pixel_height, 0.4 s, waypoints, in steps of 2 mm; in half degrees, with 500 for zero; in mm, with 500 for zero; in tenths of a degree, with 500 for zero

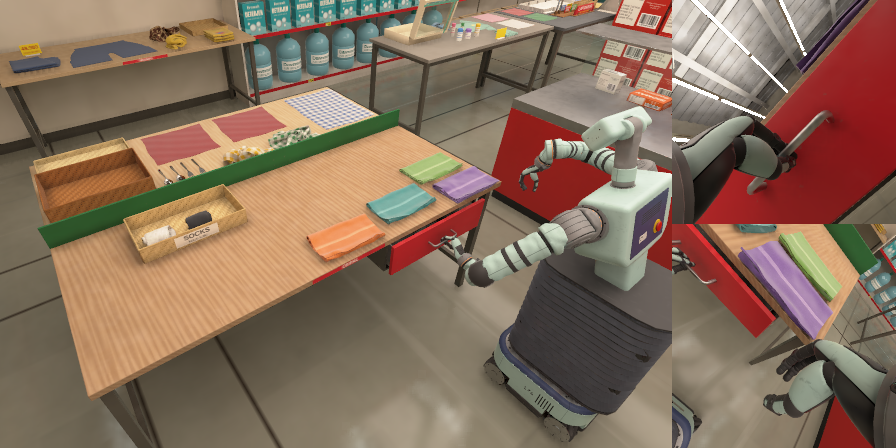R 827 984 1419, 20 94 -27, -56 34 76, 30, tips 12 18 104, 18 61 105, 3 61 105. L 472 1180 1306, -54 36 76, 21 93 -30, 0, tips 13 -38 103, 18 -43 106, 4 -36 103. Base. Camera 1814, 0 64 77, 100 0 0

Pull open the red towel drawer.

R528188415500500500499t500500500i500500500m500500500 L470260317500500500500t504476485i497522488m500505497 B500500500
